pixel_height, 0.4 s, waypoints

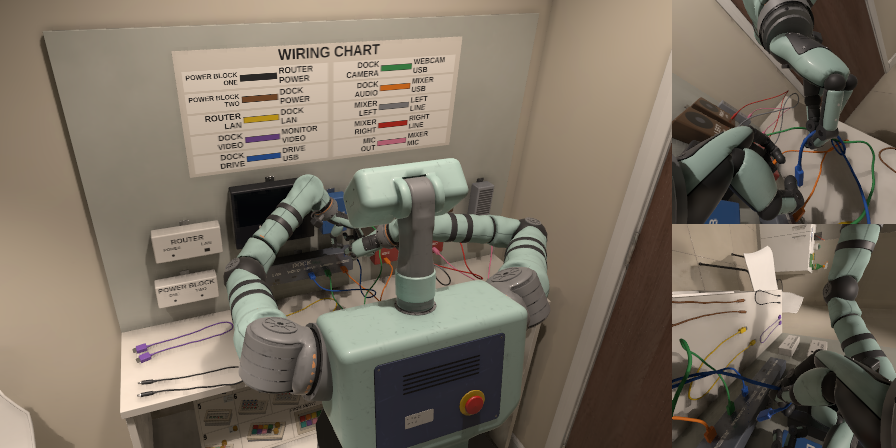R 53 690 1085, -25 70 67, -94 0 -35, 0, tips 12 42 104, 18 40 105, 4 40 104. L 34 694 1134, 1 100 0, -96 1 -27, 10, tips 14 -23 91, 14 -56 92, 6 -36 62. Base. Camera 921, 0 48 88, 100 -1 0

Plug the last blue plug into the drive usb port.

R354255231t507536477i496475485m500488493 L346247225500500500501t500500500i500500500m500500500 B500500500
